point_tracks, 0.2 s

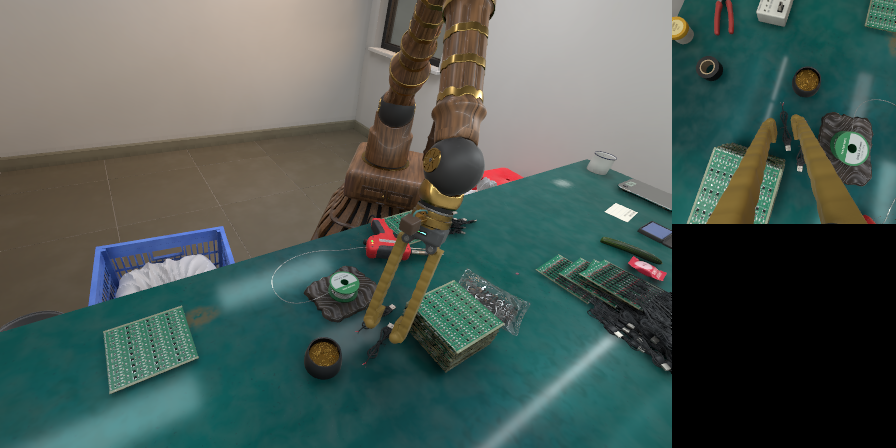R 98 193 661, -30 90 31, -82 -41 40, 31. Camera 594, 11 -80 -59
0: (408.1, 269.5, 0.623)
1: (397.2, 329.7, 0.650)
2: (374.1, 315.9, 0.671)

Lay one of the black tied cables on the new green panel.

0: (405.8, 277.7, 0.636)
1: (394.5, 336.0, 0.664)
2: (373.4, 323.3, 0.683)
